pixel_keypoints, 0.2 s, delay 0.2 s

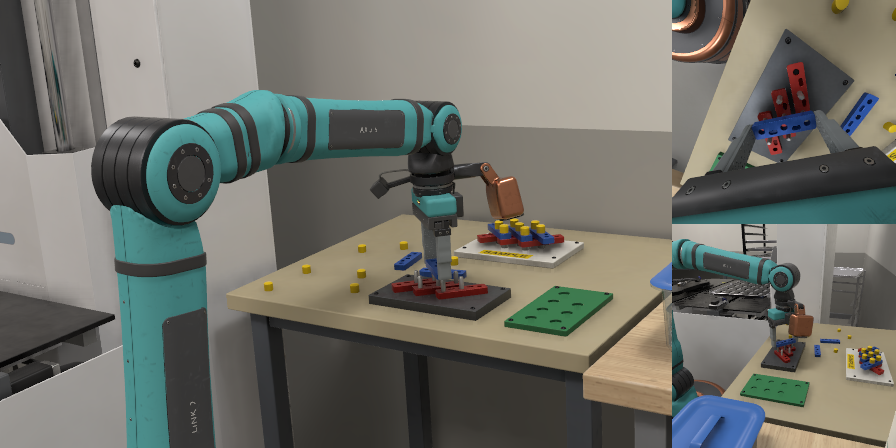R 164 65 1635, 8 96 25, -15 -24 96, 82. Camera 549, -8 -96 -25

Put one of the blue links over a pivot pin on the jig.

R595460501606578504593555498
